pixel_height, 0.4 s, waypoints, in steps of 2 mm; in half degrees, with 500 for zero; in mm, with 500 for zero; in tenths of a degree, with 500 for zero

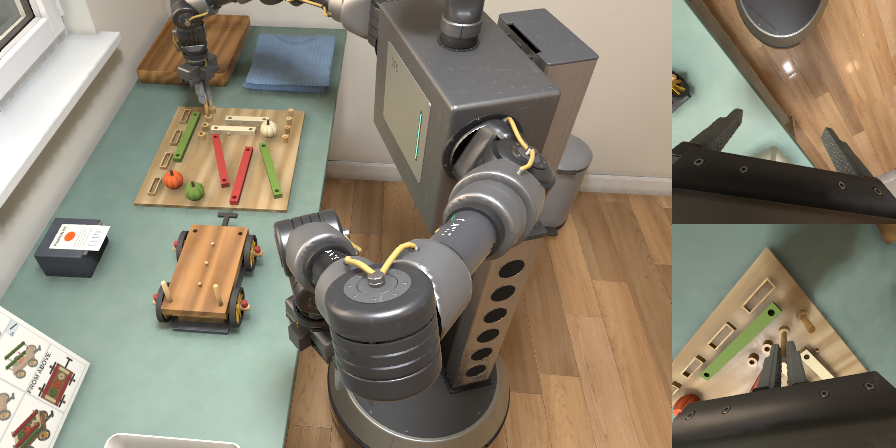R -390 908 1392, 0 100 -1, 56 0 83, 9. L -32 821 485, 0 100 0, 62 0 -79, 110. Base. Camera 1761, 0 72 69, 100 0 0

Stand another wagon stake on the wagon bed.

R207107451501486500491 L318355470 B500500500
